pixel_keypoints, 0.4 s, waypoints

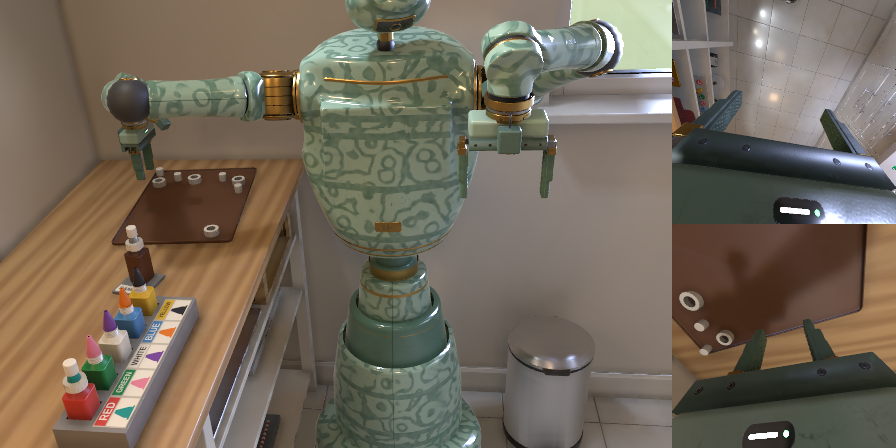R -486 -137 1820, 6 88 48, -14 48 -87, 52. L 257 -54 1097, 6 87 49, 99 1 -14, 110. Base. Camera 1746, -6 -87 -49

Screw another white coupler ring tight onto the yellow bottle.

R311345583320399580318413582 L670336500 B500500500
